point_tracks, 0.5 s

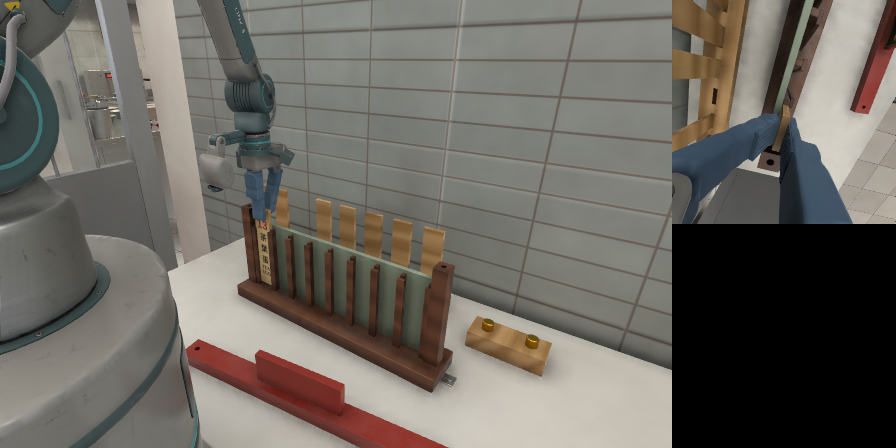R -163 -23 845, 0 92 40, -60 32 -74, 8. Base. Camera 534, 0 -92 -40
0: (255.3, 158.3, 0.798)
1: (264.8, 210.6, 0.856)
2: (255.4, 214.5, 0.835)
base: (0.000, 0.000, 0.000)

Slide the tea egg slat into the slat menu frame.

0: (255.9, 163.6, 0.801)
1: (267.9, 214.1, 0.865)
2: (252.8, 220.5, 0.832)
